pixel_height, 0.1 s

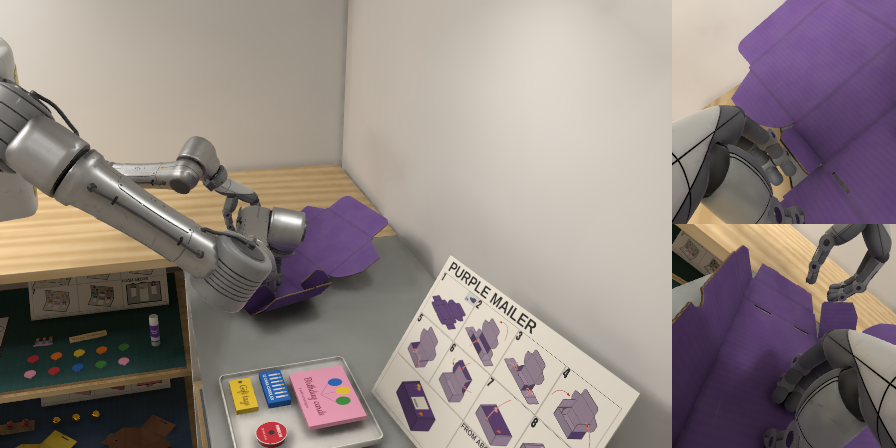R -132 799 1338, 0 100 -1, -30 1 95, 26, tips 15 28 134, 24 70 135, 6 71 135, -11 74 131. L -217 740 1526, -2 100 -1, -90 -2 -44, 30, tips 15 -27 134, 25 -73 136, 6 -73 135, -12 -74 132. Base. Camera 817, 1 43 91, 100 -3 0

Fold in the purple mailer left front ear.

R268290009501500500502t500501501i501502500m500502501 L230225092506505487501t500500500i500499500m500500500r500500500 B500500500
